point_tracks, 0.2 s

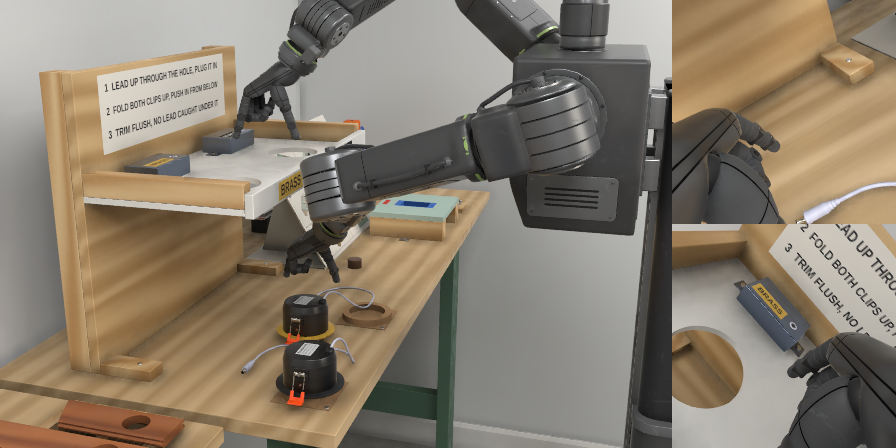R -114 -146 1325, 1 96 28, -99 -3 15, 60, tips 13 -11 103, 13 87 104, 6 37 62, -9 34 56, -18 33 50. L -48 98 1561, 9 86 50, 95 8 -30, 61, tips 13 11 103, 13 -89 104, 5 -37 63, -8 -34 56, -18 -32 53. Base. Camera 588, -1 -96 -28
0: (261.4, 56.4, 1.291)
1: (288.4, 132.7, 1.319)
2: (239.9, 131.9, 1.331)
3: (0.013, -0.011, 0.103)
4: (0.013, 0.087, 0.104)
5: (0.006, 0.037, 0.062)
6: (-0.009, 0.034, 0.056)
7: (-0.018, 0.033, 0.050)
10: (302.9, 220.2, 1.501)
11: (329.9, 276.8, 1.549)
12: (289.8, 272.7, 1.573)
13: (0.013, 0.011, 0.103)
14: (0.013, -0.089, 0.104)
15: (0.005, -0.037, 0.063)
16: (-0.008, -0.034, 0.056)
17: (-0.018, -0.032, 0.053)
base: (0.000, 0.000, 0.000)

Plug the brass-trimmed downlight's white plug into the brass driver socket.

0: (254.7, 64.4, 1.283)
1: (278.6, 140.9, 1.311)
2: (238.7, 139.6, 1.327)
3: (0.013, -0.001, 0.103)
4: (0.013, 0.077, 0.100)
10: (302.2, 224.7, 1.499)
11: (324.5, 280.8, 1.549)
12: (294.1, 277.6, 1.568)
13: (0.013, -0.003, 0.099)
14: (0.013, -0.073, 0.096)
15: (0.005, -0.036, 0.063)
16: (-0.009, -0.033, 0.056)
17: (-0.018, -0.032, 0.050)
